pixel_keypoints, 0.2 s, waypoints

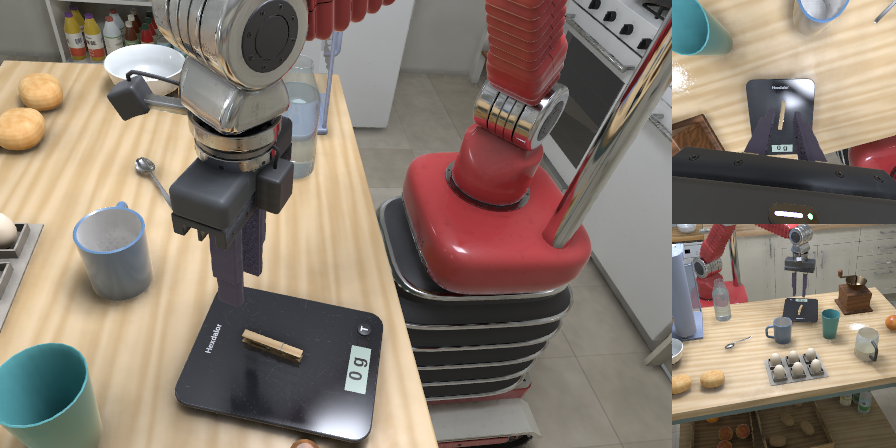R -98 56 515, -11 70 70, 33 -64 69, 33. Camera 1452, 11 -71 -69

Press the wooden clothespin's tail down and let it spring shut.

R401444492383625465424530519
